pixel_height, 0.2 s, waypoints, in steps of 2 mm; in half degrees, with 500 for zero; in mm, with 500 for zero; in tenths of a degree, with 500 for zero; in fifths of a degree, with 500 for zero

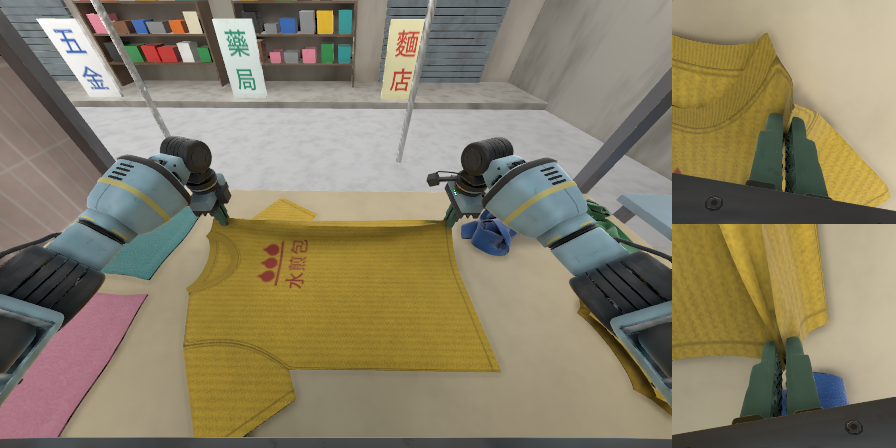R 317 446 455, 0 100 8, 1 -8 100, 6. L -315 446 463, 1 100 7, 1 -7 100, 5. Base. Head 0 45. Camera 1321, 0 71 71, 100 0 0

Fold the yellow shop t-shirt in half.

R452211454508500500499 L219210453509500500502 E500500
